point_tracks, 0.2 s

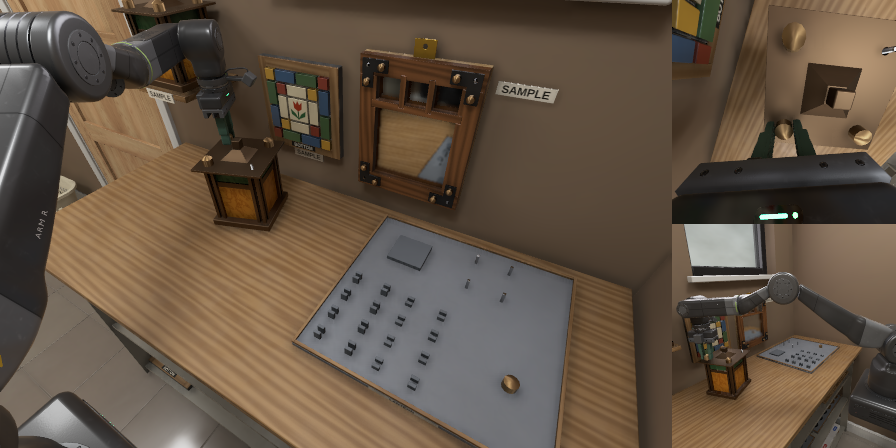R -275 -223 882, 3 75 66, -3 66 -75, 25. Base. Camera 596, -3 -75 -66
0: (214.8, 88.1, 0.803)
1: (229.5, 131.4, 0.899)
2: (224.7, 139.8, 0.865)
base: (0.000, 0.000, 0.000)

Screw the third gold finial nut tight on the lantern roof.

0: (214.5, 88.1, 0.802)
1: (229.6, 130.4, 0.903)
2: (223.5, 141.2, 0.859)
